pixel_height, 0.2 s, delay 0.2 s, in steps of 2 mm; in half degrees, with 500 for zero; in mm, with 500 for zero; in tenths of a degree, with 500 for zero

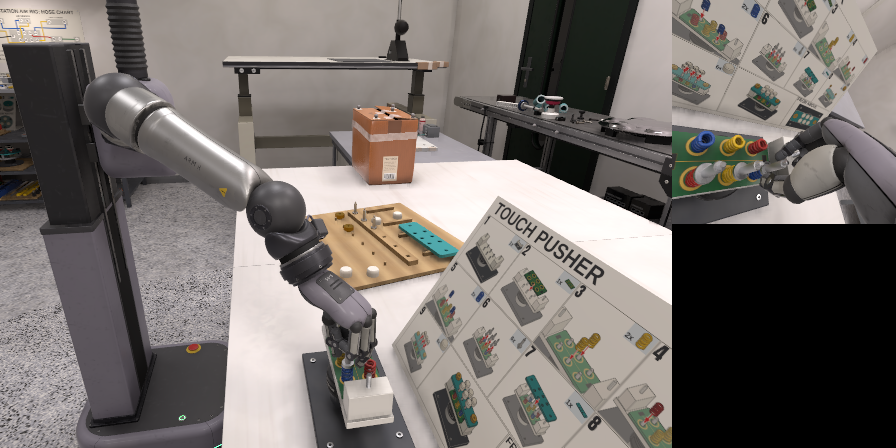R 21 363 434, 0 100 0, 84 0 -54, 10, tips 13 23 105, 12 56 106, 6 37 61, -8 34 55. Base. Camera 1220, 1 39 92, 100 -2 0

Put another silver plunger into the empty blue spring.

R350333440500500500501t500500500i500500500m500500501r500500500 B500500500
